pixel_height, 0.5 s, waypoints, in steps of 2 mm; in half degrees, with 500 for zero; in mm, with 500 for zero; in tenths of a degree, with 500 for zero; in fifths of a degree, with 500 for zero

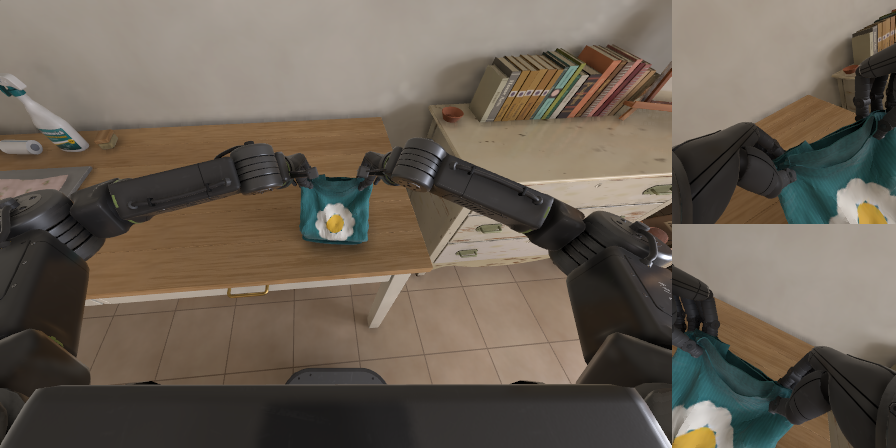R 59 416 418, -33 94 10, -5 -12 99, 3, tips 13 27 105, 18 43 106, 5 42 106, -11 39 102, -23 40 92. L -63 415 413, 32 94 13, 4 12 -99, 0, tips 13 -34 103, 17 -48 106, 2 -47 105, -11 -41 102, -23 -42 92. Base. Head 0 54. Camera 1402, 0 81 58, 100 0 0

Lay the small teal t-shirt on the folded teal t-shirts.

R358179480483503499497t505538479i497478488m499487493r500500500l500501500 L311179481484502499500t504470483i499521490m501510495r500500500l500500500
